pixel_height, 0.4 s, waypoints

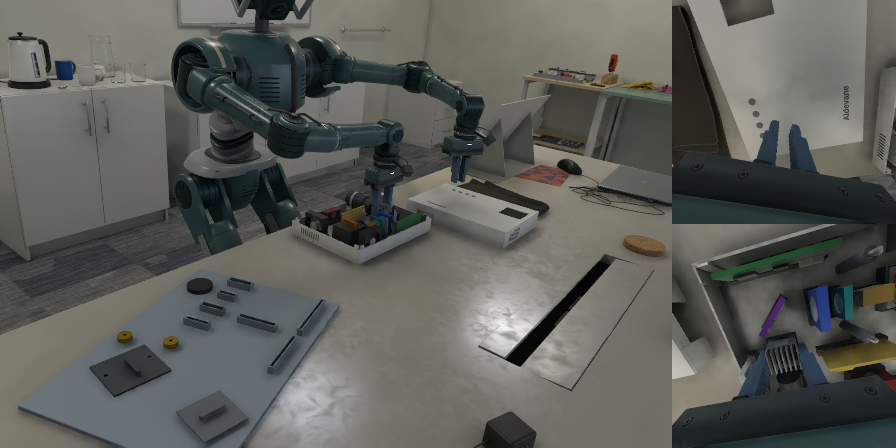R 161 532 1361, 1 100 -1, -67 0 -74, 38. L 390 474 1498, 1 100 0, -91 1 -41, 16. Base. Camera 578, 3 40 92, 100 -7 0

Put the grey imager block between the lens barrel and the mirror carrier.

R380208044500500500515 L457177104
